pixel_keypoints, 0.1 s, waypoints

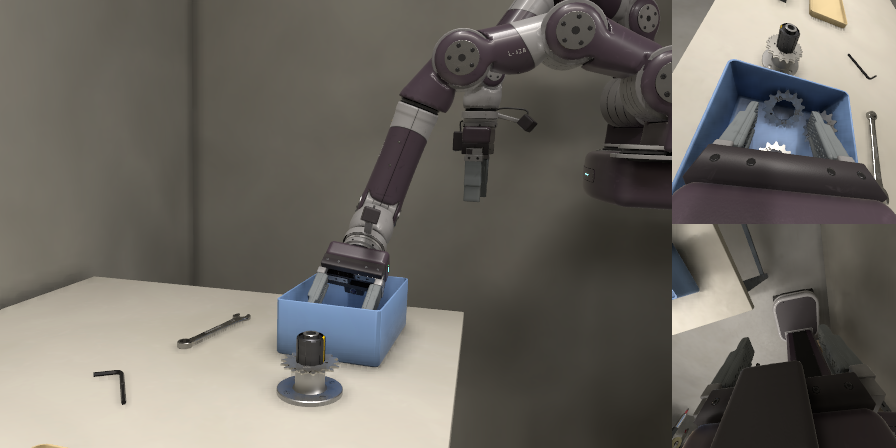R 265 -59 1121, -3 99 15, 35 -13 93, 94. L 0 135 848, -31 70 -64, -95 -18 26, 70. Camera 308, 3 -99 -15

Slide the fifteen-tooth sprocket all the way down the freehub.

R641357500 L519560486465645486525664483
